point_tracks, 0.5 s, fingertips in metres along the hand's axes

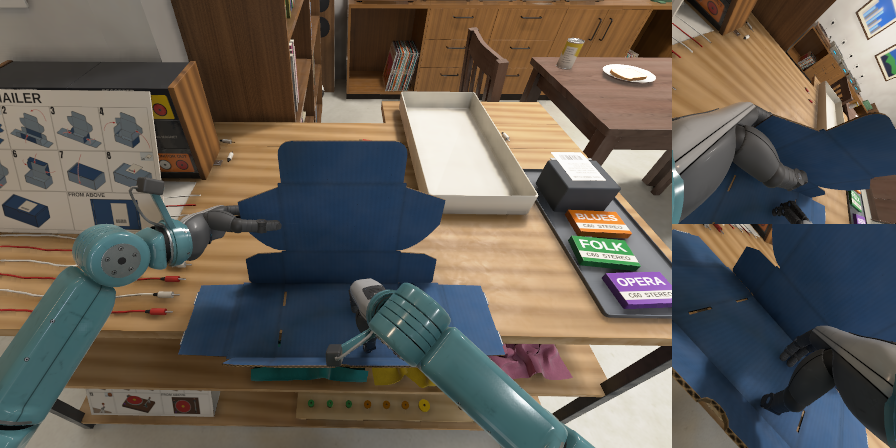R 47 176 577, -1 71 71, -17 -70 69, 59, tips 15 9 124, 21 83 125, 4 83 125. L -106 -7 543, 98 -2 22, 22 23 -95, 60, tips 15 -9 125, 21 -84 125, 4 -83 125. Base. Head 0 46. Camera 554, 0 -70 -72
0: (367.2, 284.8, 0.492)
1: (367.1, 346.1, 0.550)
2: (356.9, 304.6, 0.605)
3 thumb: (0.015, 0.009, 0.124)
4 index: (0.021, 0.083, 0.125)
5 middle: (0.004, 0.083, 0.125)
10: (191.6, 220.4, 0.517)
11: (270.9, 224.5, 0.506)
12: (269.2, 213.7, 0.581)
13 thumb: (0.015, -0.009, 0.125)
14 index: (0.021, -0.084, 0.125)
15 middle: (0.004, -0.083, 0.125)
base: (0.000, 0.000, 0.000)
head: (0.000, 0.800)

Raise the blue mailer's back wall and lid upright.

0: (366.6, 287.8, 0.502)
1: (368.0, 351.4, 0.553)
2: (357.0, 308.2, 0.614)
4 index: (0.022, 0.086, 0.126)
5 middle: (0.005, 0.090, 0.128)
10: (203.2, 254.2, 0.516)
11: (278.7, 284.9, 0.521)
12: (280.2, 247.8, 0.579)
13 thumb: (0.016, -0.009, 0.124)
15 middle: (0.003, -0.082, 0.126)
head: (0.001, 0.801)
